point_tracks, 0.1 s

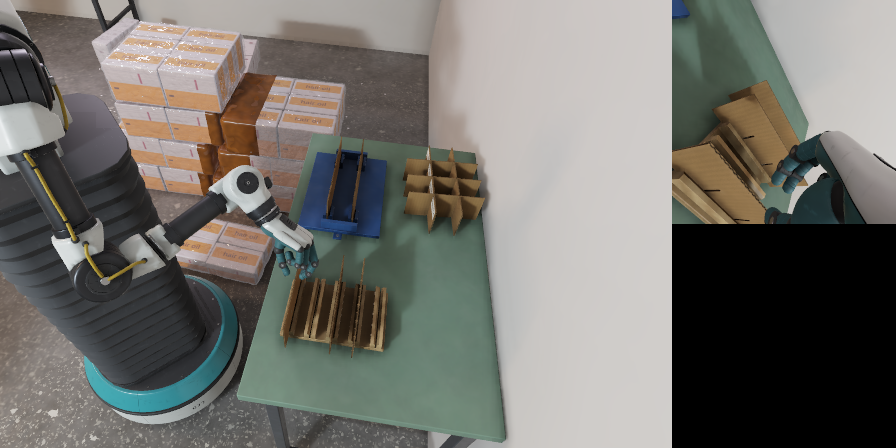R -90 104 930, -5 92 38, 99 9 -8, 21, tips 15 28 124, 24 65 125, 7 64 125, -10 40 66, -21 39 60. Base. Camera 917, 4 -64 -76
0: (294.9, 219.6, 0.884)
1: (285.0, 269.1, 0.932)
2: (303.4, 270.9, 0.928)
3: (0.015, 0.028, 0.124)
4: (0.024, 0.065, 0.125)
5: (0.007, 0.064, 0.125)
6: (-0.010, 0.040, 0.066)
7: (-0.021, 0.039, 0.060)
base: (0.000, 0.000, 0.000)

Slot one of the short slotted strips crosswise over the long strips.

0: (292.2, 228.4, 0.876)
1: (282.2, 278.3, 0.922)
2: (300.7, 280.1, 0.919)
6: (-0.010, 0.040, 0.065)
